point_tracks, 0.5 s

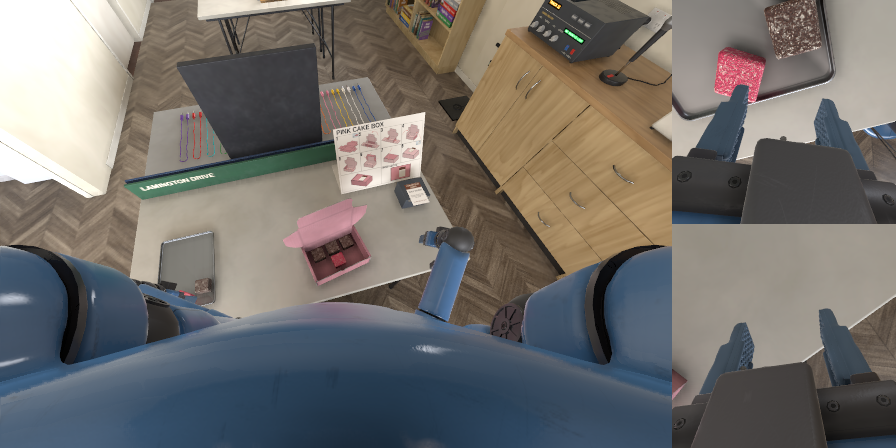R 357 66 840, 9 10 99, 97 21 -11, 61. L -537 261 788, 3 36 93, 98 18 -10, 62. Base. Head 0 63. Camera 919, 0 -45 -89
0: (442.6, 239.9, 0.721)
1: (419.2, 238.3, 0.845)
2: (441.3, 243.0, 0.836)
10: (156.0, 295.4, 0.676)
11: (193.0, 299.7, 0.784)
12: (171.9, 294.7, 0.792)
base: (0.000, 0.000, 0.000)
head: (0.000, 1.100)

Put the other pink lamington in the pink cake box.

0: (442.5, 239.9, 0.721)
1: (419.2, 238.2, 0.845)
2: (441.3, 242.9, 0.836)
10: (133.3, 306.8, 0.667)
11: (175.1, 307.3, 0.777)
12: (155.2, 299.6, 0.788)
